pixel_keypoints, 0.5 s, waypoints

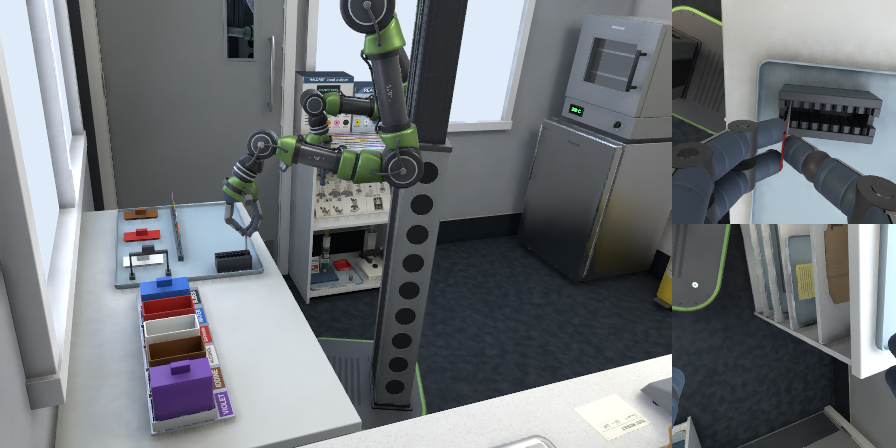R -106 -163 1779, -42 88 22, -84 -28 -46, 126, tips 0 -75 146, 12 74 147, -12 74 147. L -236 16 1420, 4 90 44, -94 18 -28, 0, tips 0 6 145, 12 -7 146, -12 -7 146. Base. Camera 746, 7 -90 -43

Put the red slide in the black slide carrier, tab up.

R482375500i500500500m500500500 L405459505405523505415519507t500489495i500509496m500509496 B500500500
